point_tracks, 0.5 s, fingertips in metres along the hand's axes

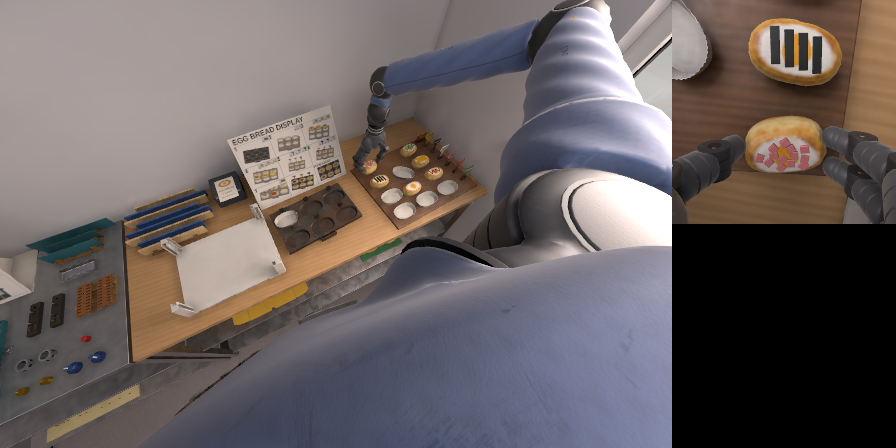R 152 -272 1065, 0 50 87, -86 44 -25, 72, tips 0 -48 177, 15 45 178, -15 49 178. Base. Head -31 60. Camera 853, 0 -49 -87
0: (372.2, 141.6, 0.961)
1: (377.0, 159.0, 1.076)
2: (360.2, 166.7, 1.053)
3 thumb: (0.000, -0.048, 0.177)
4 index: (0.015, 0.045, 0.178)
5 middle: (-0.015, 0.049, 0.178)
base: (0.000, 0.000, 0.000)
head: (-0.535, 1.049)

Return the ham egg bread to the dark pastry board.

0: (371.9, 143.9, 0.971)
1: (378.6, 159.9, 1.090)
2: (358.0, 169.4, 1.061)
3 thumb: (0.000, -0.060, 0.177)
4 index: (0.015, 0.058, 0.178)
5 middle: (-0.015, 0.058, 0.178)
